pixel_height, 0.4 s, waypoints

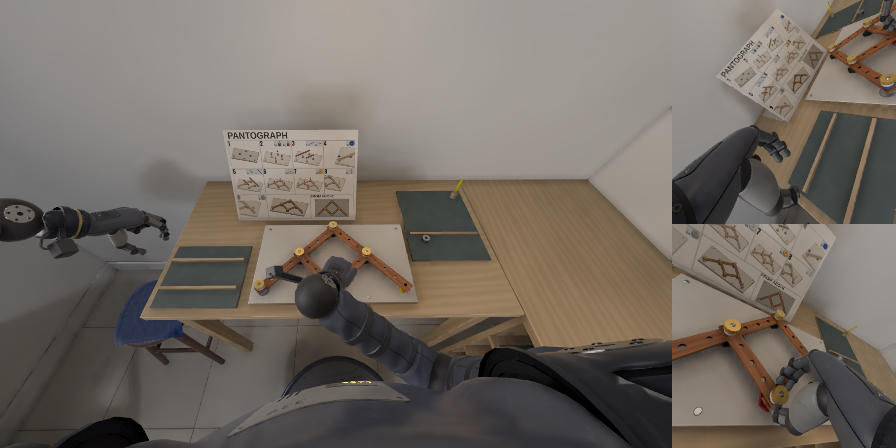R -9 571 236, 0 100 0, 37 0 93, 27, tips 15 27 124, 24 69 125, 6 67 125, -9 41 57, -22 41 52. L -475 489 311, 0 100 0, -56 0 -83, 41, tips 15 -19 124, 24 -75 125, 6 -75 125, -10 -40 65, -21 -39 59. Base. Head -9 53. Camera 640, 0 80 61, 100 0 0

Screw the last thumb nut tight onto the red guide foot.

R332282069500443500503t500498500i500500500m500501500r500499506l501499506 L151242151500500500501t500500500i500500500m500500500r500500500l500499499 B500500500
